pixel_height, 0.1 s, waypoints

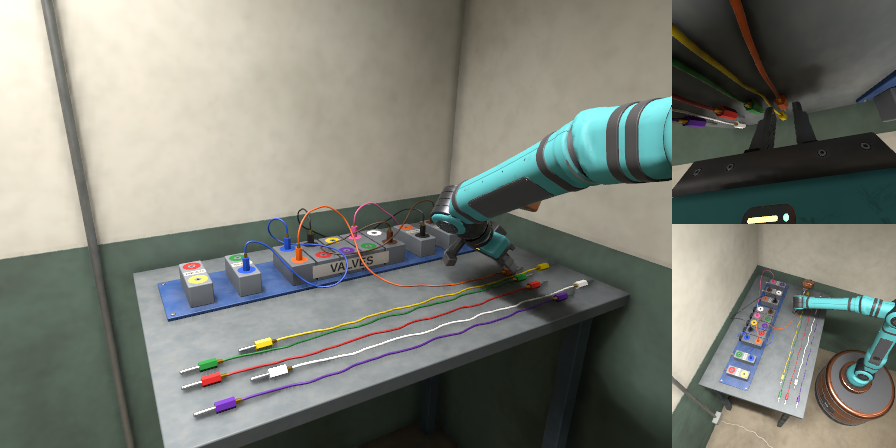R 400 425 956, 67 68 29, -40 0 92, 24. Base. Camera 452, 0 32 95, 100 0 0

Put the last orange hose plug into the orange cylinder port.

R505265022 B500500501
